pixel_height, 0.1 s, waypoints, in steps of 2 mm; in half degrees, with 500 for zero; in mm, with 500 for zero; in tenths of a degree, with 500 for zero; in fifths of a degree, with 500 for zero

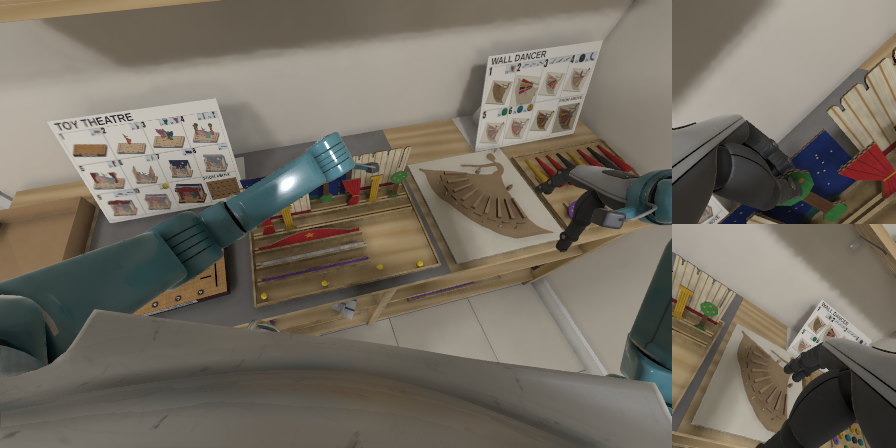R 381 395 251, 0 100 0, 12 0 99, 96, tips 15 -12 123, 21 106 124, 4 106 125. L -23 528 461, -3 99 10, 23 10 -97, 0, tips 15 -41 125, 21 -55 125, 3 -54 126. Base. Head 7 60. Camera 1469, 0 86 51, 100 0 0

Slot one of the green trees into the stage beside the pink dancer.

R552214537 L325153505500500500500t502481492i499511495m501507497 B500500500
